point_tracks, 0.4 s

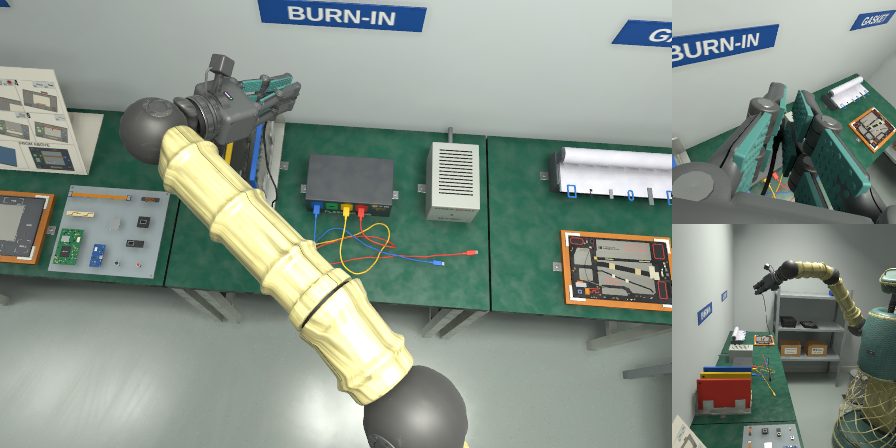R -84 -208 840, 67 -37 65, 65 71 -26, 9. Base. Camera 1306, 0 -34 -94
0: (221.7, 110.4, 0.762)
1: (276.4, 86.7, 0.843)
2: (288.0, 98.6, 0.836)
base: (0.000, 0.000, 0.000)

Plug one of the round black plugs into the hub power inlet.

0: (221.7, 110.4, 0.762)
1: (277.3, 87.6, 0.843)
2: (287.1, 97.7, 0.836)
